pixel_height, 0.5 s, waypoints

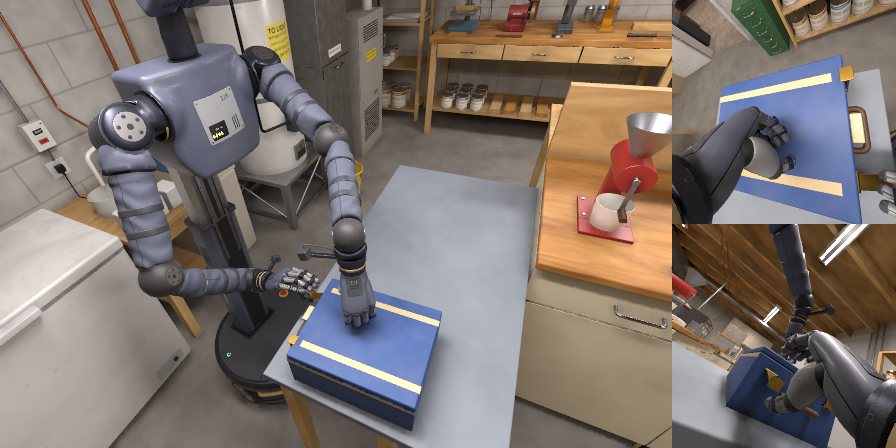R -134 766 628, 84 34 -42, 30 -94 -15, 77, tips 15 1 124, 21 93 126, 4 93 125, -13 94 122, -27 93 108. L -25 715 517, -3 95 33, -9 -33 94, 21, tips 15 -29 124, 21 -64 124, 4 -65 125, -13 -65 122, -28 -67 109. Base. Camera 854, -6 64 77, 100 9 0

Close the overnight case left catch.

R319293086500500500499t500500500i500499500m500500500r500500500l499502499 L349312121504500501515t500500500i503472503m500497502r500500500l500500500 B500500500
